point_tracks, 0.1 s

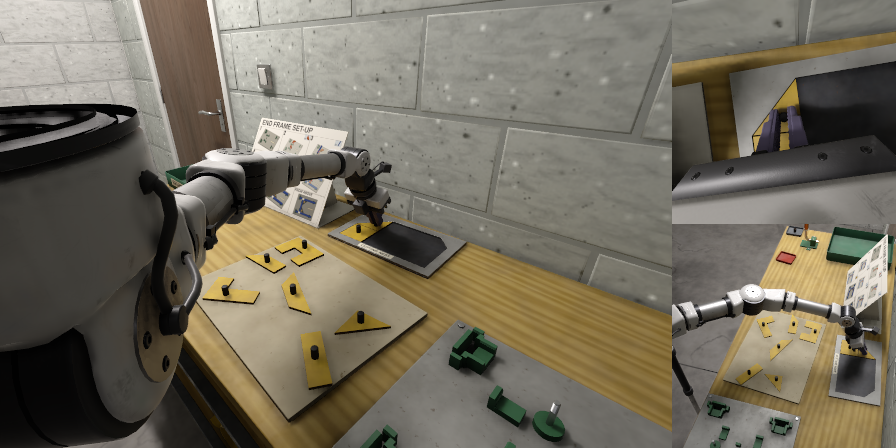R 113 -12 982, 32 60 73, 78 27 -57, 12. Base. Camera 472, -3 -89 -46
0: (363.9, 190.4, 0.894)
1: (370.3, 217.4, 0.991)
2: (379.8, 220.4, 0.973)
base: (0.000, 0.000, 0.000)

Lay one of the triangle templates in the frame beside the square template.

0: (363.9, 190.6, 0.895)
1: (367.4, 216.9, 0.997)
2: (382.9, 221.6, 0.967)
